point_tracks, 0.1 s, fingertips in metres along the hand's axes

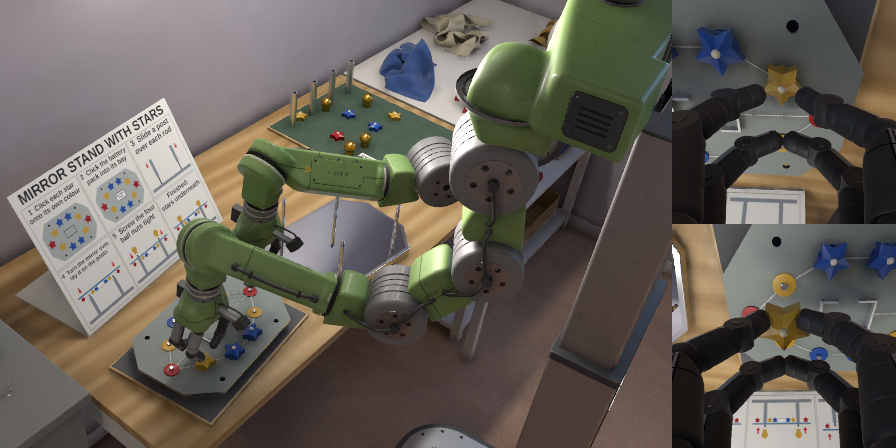R -156 87 1494, -17 72 67, -50 52 -69, 15, tips 18 -16 145, 18 16 145, -18 5 142, -18 -5 142. L -241 212 1418, -17 70 69, -51 54 -67, 20, tips 18 15 146, 18 -21 146, -18 -8 143, -18 7 143. Base. Camera 1172, 8 -77 -64
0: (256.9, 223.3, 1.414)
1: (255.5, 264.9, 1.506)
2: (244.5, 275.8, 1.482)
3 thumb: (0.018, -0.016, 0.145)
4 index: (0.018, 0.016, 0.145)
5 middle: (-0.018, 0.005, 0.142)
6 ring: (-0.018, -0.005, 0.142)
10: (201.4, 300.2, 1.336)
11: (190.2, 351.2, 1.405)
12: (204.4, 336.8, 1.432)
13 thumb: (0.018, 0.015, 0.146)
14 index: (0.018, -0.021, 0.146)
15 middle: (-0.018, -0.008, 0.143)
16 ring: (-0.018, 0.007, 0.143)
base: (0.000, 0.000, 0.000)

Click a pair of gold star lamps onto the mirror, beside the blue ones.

0: (256.4, 235.3, 1.429)
1: (252.5, 278.0, 1.517)
2: (246.1, 284.3, 1.502)
3 thumb: (0.018, 0.014, 0.129)
4 index: (0.018, -0.024, 0.120)
5 middle: (-0.018, -0.022, 0.123)
6 ring: (-0.018, 0.023, 0.123)
10: (200.9, 291.2, 1.322)
11: (187.1, 346.1, 1.387)
12: (206.9, 326.1, 1.424)
13 thumb: (0.018, 0.025, 0.147)
14 index: (0.018, -0.027, 0.146)
15 middle: (-0.018, -0.022, 0.146)
16 ring: (-0.018, 0.022, 0.146)
